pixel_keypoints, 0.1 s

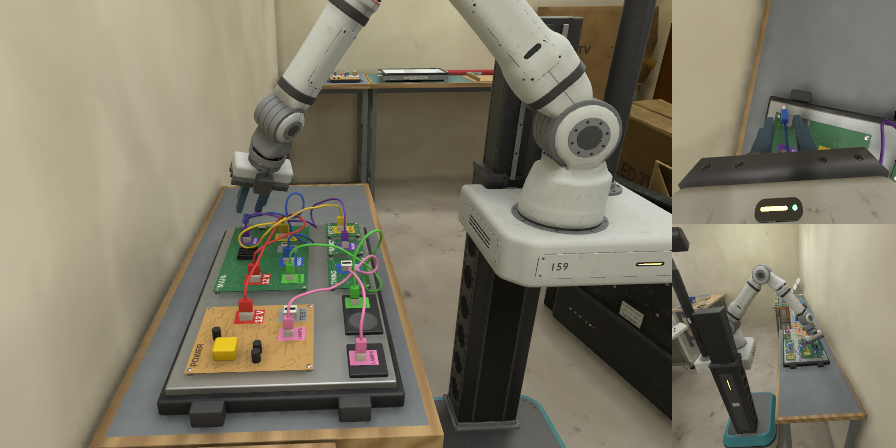R -177 -35 1002, -35 68 64, 91 9 40, 28. Base. Camera 468, -1 -91 -41

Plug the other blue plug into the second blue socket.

R424413511399479508422482507 B500500500
